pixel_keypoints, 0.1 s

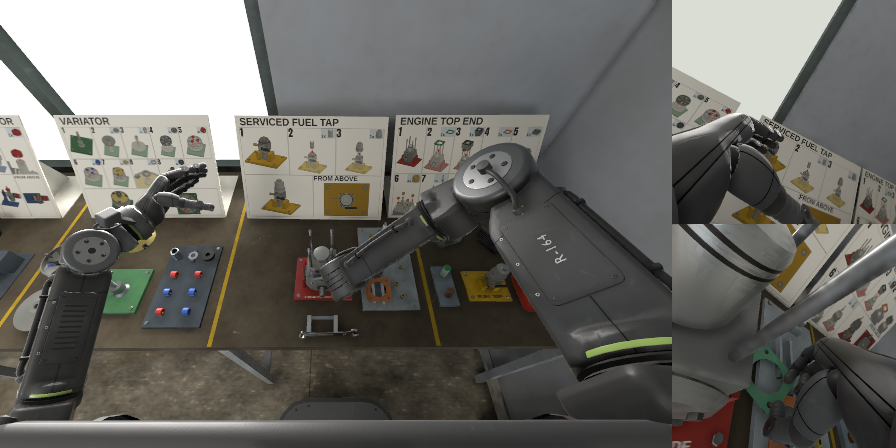R 73 138 695, 15 63 76, 46 -72 51, 12, tips 14 22 91, 14 57 92, 5 36 62, -8 34 55, -18 33 50. L -255 -73 527, 90 -17 41, 35 84 -42, 81, tips 13 10 103, 18 -89 104, 3 -89 105, -11 -90 102, -24 -88 86. Base. Head 0 53. Camera 675, 0 -60 -80

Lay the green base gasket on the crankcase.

R515537515520584510527571505t500500500i500500500m500500500r500500499l500501499 L295454500373474500365414500 B500500500
